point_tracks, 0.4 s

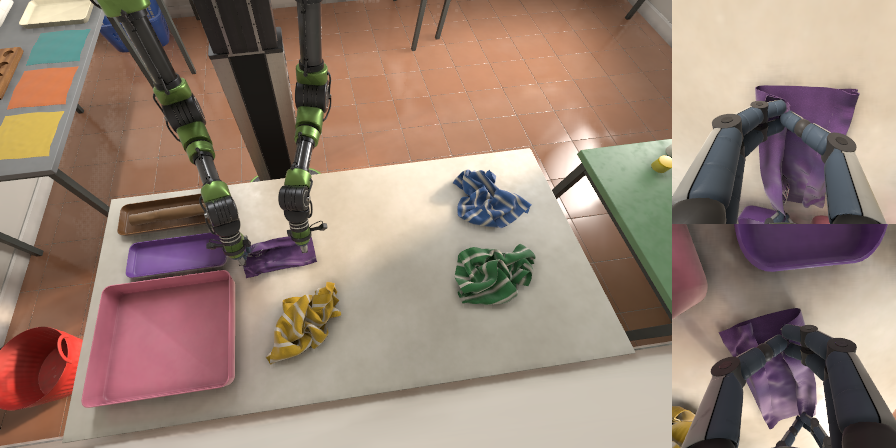R -311 99 1083, -1 30 95, -14 -94 30, 0, tips 0 -5 142, 12 6 144, -12 7 144. L -111 60 1115, 0 31 95, 14 94 -30, 0, tips 0 5 142, 12 -6 145, -12 -6 144. Base. Camera 1057, -1 -44 -90
0: (233.4, 243.4, 0.969)
1: (244.0, 254.8, 1.080)
2: (243.7, 249.1, 1.086)
3: (0.000, -0.005, 0.142)
4: (0.012, 0.006, 0.144)
5: (-0.012, 0.007, 0.144)
10: (299.8, 230.4, 1.001)
11: (303.6, 242.9, 1.112)
12: (303.0, 237.4, 1.118)
13: (0.000, 0.005, 0.142)
14: (0.012, -0.006, 0.145)
15: (-0.012, -0.006, 0.144)
base: (0.000, 0.000, 0.000)

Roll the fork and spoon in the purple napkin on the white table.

0: (234.2, 245.7, 0.973)
1: (244.7, 256.9, 1.085)
2: (244.4, 251.2, 1.091)
3: (0.000, 0.002, 0.139)
4: (0.012, 0.001, 0.142)
5: (-0.012, 0.001, 0.142)
10: (300.0, 231.9, 1.005)
11: (303.9, 244.3, 1.116)
12: (303.2, 238.9, 1.122)
13: (0.000, -0.002, 0.139)
14: (0.012, 0.000, 0.142)
15: (-0.012, 0.000, 0.142)
